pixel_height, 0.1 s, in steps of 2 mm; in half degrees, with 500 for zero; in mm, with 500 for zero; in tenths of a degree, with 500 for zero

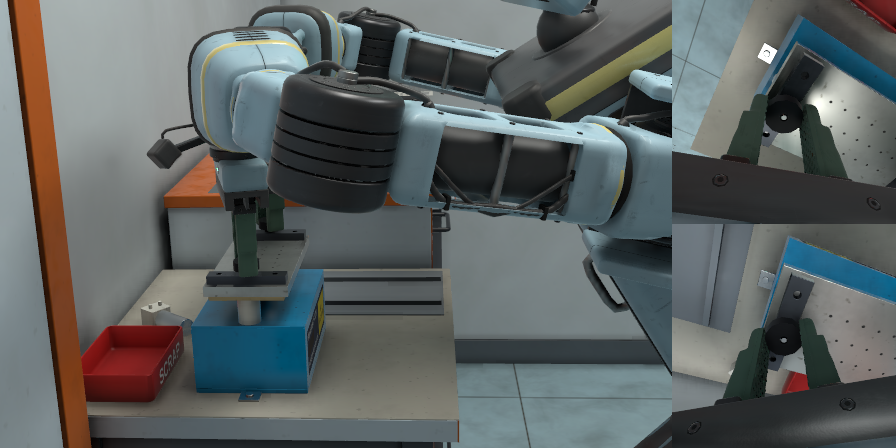R -97 332 1204, -1 100 0, 44 0 -90, 27. L -113 334 1037, 0 100 0, -20 0 98, 28. Base. Camera 1290, -1 27 96, 100 4 0

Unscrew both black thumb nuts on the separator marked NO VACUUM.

R268217479500508500473 L245260478501508500472 B500500500
